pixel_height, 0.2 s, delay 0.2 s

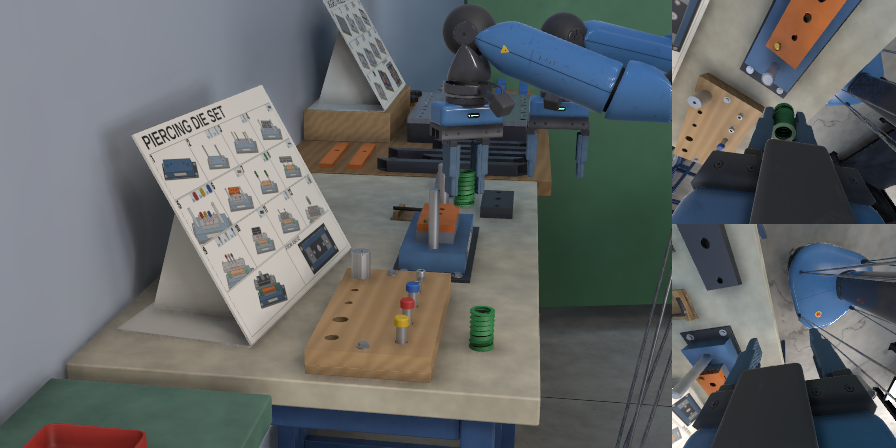R 368 400 1679, 0 100 0, 99 0 -15, 70. L 186 369 1451, 0 100 -1, 97 0 26, 30. Base. Camera 513, 0 28 96, 100 1 0

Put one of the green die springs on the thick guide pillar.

R554168113 L454156165501523499470 B500500500
